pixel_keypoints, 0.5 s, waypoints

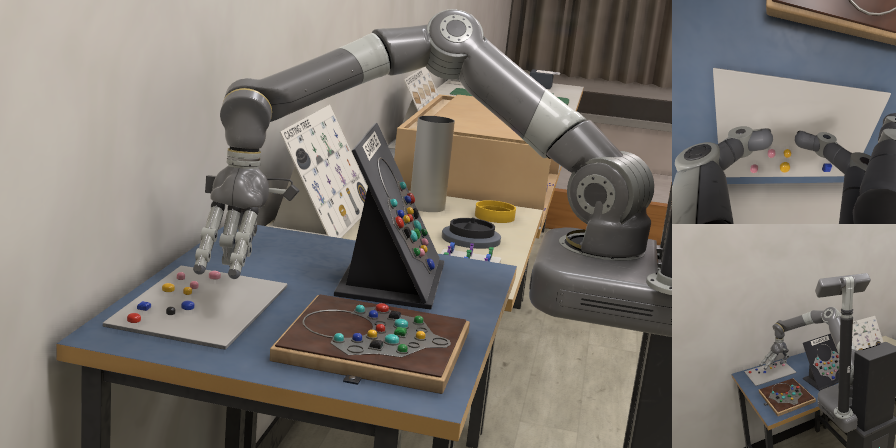R -180 69 1837, -9 98 17, -17 15 -97, 26, tips 0 -26 158, 30 125 157, 0 23 160, -30 125 157. Camera 1525, 8 -95 -29

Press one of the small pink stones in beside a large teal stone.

R360457534359548533346553535t500500500i500500500m500499500r500500500
